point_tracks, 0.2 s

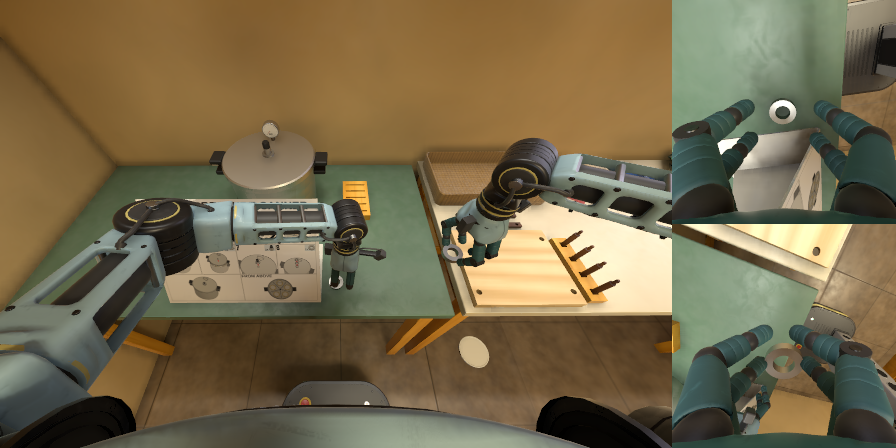R 270 53 527, 0 60 80, 35 75 -56, 14, tips 19 -18 129, 19 13 128, -19 25 131, -19 -25 131. L 22 129 653, 0 60 80, -16 79 -60, 54, tips 18 35 131, 19 -35 131, -19 -35 131, -19 35 131. Base. Head 0 53. Camera 682, 0 -60 -80
0: (488.0, 212.4, 0.431)
1: (455.4, 241.5, 0.536)
2: (465.4, 254.2, 0.517)
3: (0.019, -0.018, 0.129)
4: (0.019, 0.013, 0.128)
5: (-0.019, 0.025, 0.131)
6: (-0.019, -0.025, 0.131)
10: (344.9, 247.6, 0.557)
11: (341.4, 284.3, 0.630)
12: (345.1, 259.0, 0.675)
13: (0.018, 0.035, 0.131)
14: (0.019, -0.035, 0.131)
15: (-0.019, -0.035, 0.131)
16: (-0.019, 0.035, 0.131)
base: (0.000, 0.000, 0.000)
head: (0.001, 0.924)

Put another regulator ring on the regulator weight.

0: (488.0, 212.4, 0.430)
1: (455.4, 241.6, 0.536)
2: (465.4, 254.2, 0.517)
4: (0.019, 0.012, 0.127)
5: (-0.019, 0.011, 0.127)
6: (-0.019, -0.013, 0.127)
10: (344.5, 251.7, 0.570)
11: (341.1, 286.9, 0.644)
12: (345.3, 261.9, 0.688)
13: (0.018, 0.036, 0.131)
14: (0.019, -0.036, 0.131)
head: (-0.001, 0.924)
